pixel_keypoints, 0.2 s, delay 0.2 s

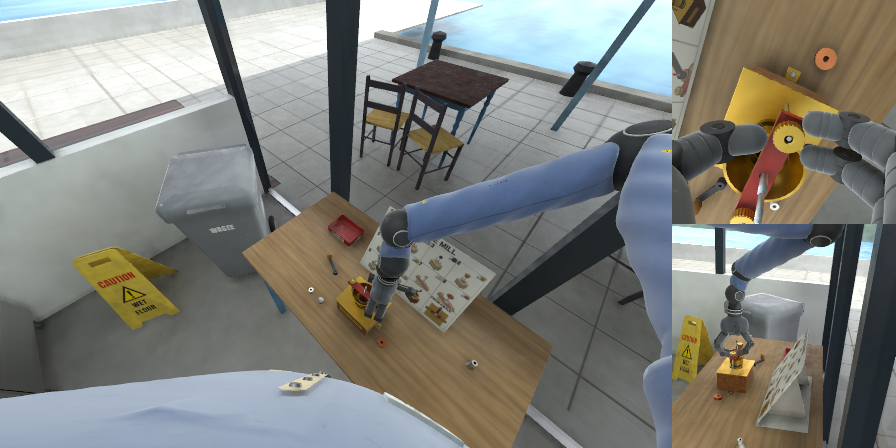R 140 261 805, -1 64 77, -41 70 -59, 27, tips 0 -25 158, 15 24 160, -15 25 160. Camera 957, 0 -64 -77

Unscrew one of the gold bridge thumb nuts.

R550600484547617480540628493t500500500i500500500m500499500
